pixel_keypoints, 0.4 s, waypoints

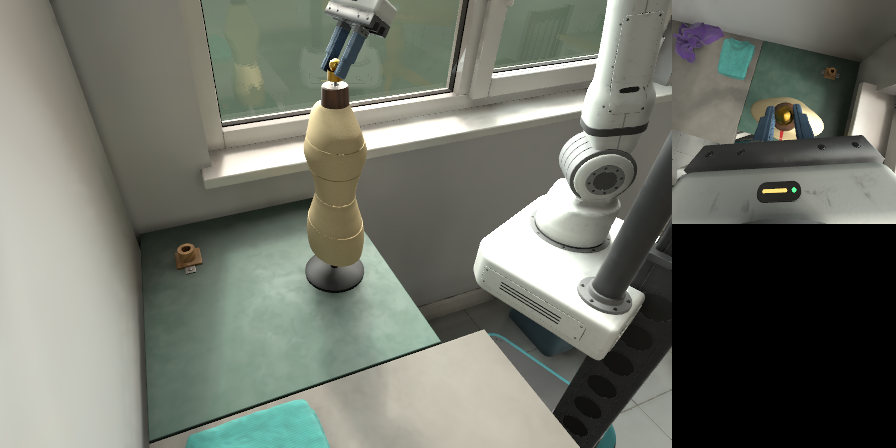R -2 -266 735, -43 87 23, -65 -47 60, 25. Base. Camera 721, 0 -79 -61

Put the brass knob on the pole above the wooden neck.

R529166503502271514495267493 B500500500
